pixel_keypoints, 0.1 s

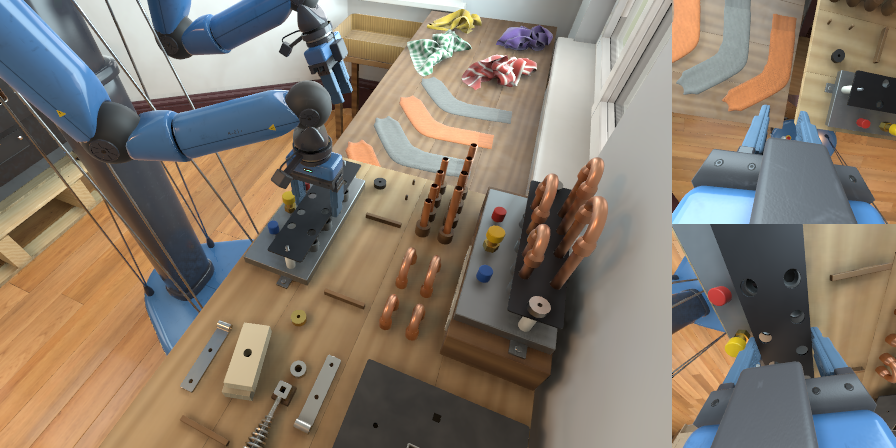R -36 -43 782, 4 66 75, 91 29 -30, 72. L 13 -310 907, 37 72 59, -41 69 -59, 40. Base. Camera 628, -3 -66 -75

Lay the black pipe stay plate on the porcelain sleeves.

R477400502459458505505480499 L485228500 B500500500
